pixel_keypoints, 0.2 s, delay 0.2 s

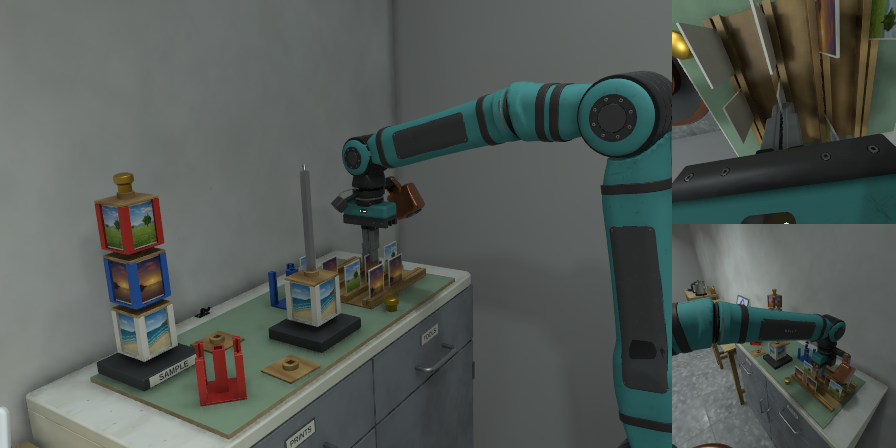R 79 69 1429, 6 97 25, -80 -10 59, 1. Camera 520, -6 -96 -26

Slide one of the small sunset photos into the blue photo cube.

R525414481531496484525495480
